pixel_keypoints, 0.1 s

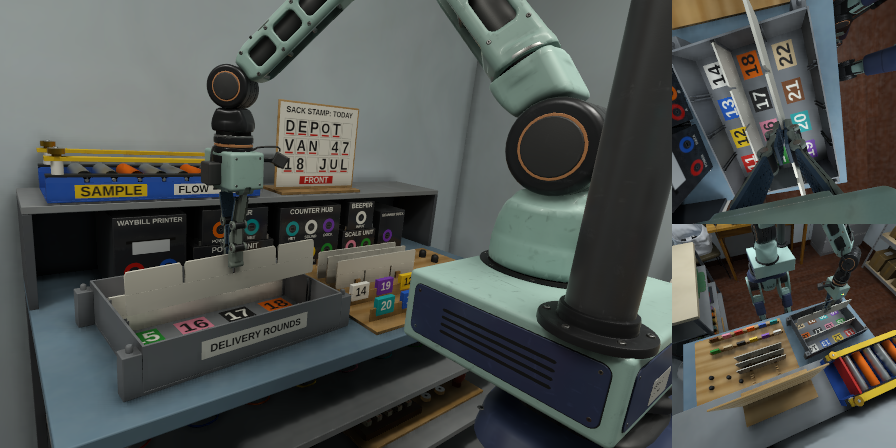R -179 55 747, -6 97 25, 66 22 -71, 3. Base. Camera 1171, 9 -97 -23

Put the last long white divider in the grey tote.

R397448501395546499400551504 B500500500
